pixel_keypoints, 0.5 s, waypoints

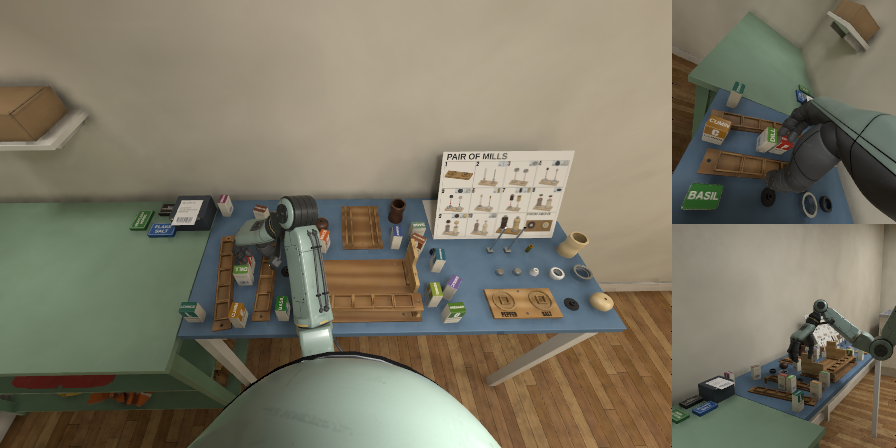R -209 99 807, -3 63 78, -94 -28 19, 65, tips 20 14 149, 30 98 150, 8 98 150, -13 48 80. Base. Head 5 50. Camera 837, 0 -64 -77

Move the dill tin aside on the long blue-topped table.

R392515553415553559388553532t500500500i500500500m500500499r500500500 B500500500
